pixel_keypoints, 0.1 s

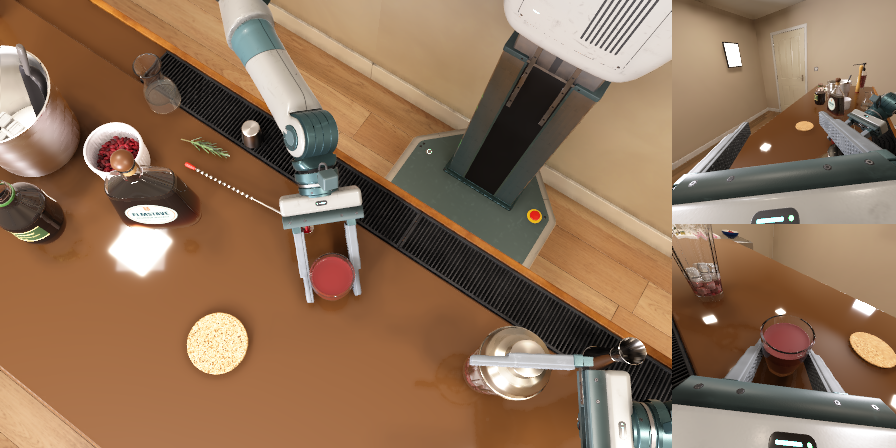R -5 110 953, 13 97 20, -99 15 -6, 67. L 173 235 685, -99 -2 14, 5 -96 27, 128. Camera 961, 1 -32 -95

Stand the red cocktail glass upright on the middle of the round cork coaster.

R486490495519590495473600496 L748801500642697500644876500
